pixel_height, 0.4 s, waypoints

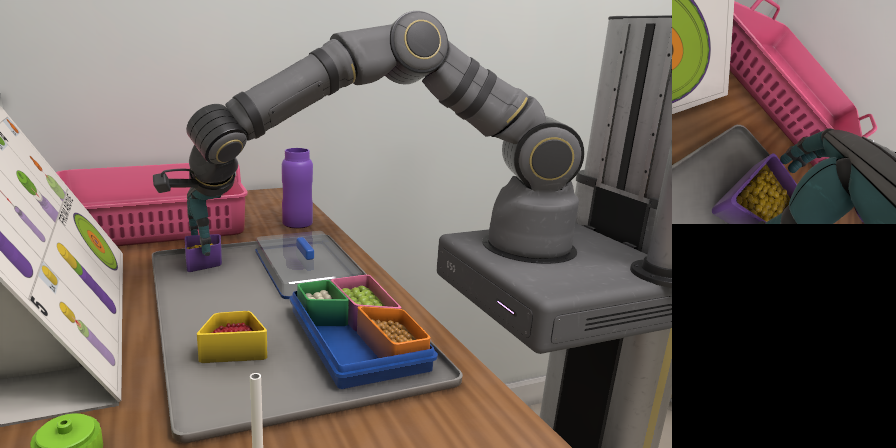R -210 324 860, -1 100 1, -37 -1 93, 68, tips 13 -1 104, 18 80 105, 4 80 105. Base. Camera 368, 1 32 95, 100 -2 0

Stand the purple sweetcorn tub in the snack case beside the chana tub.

R201239043499500499485t500508500i500491500m500491500 B500500499
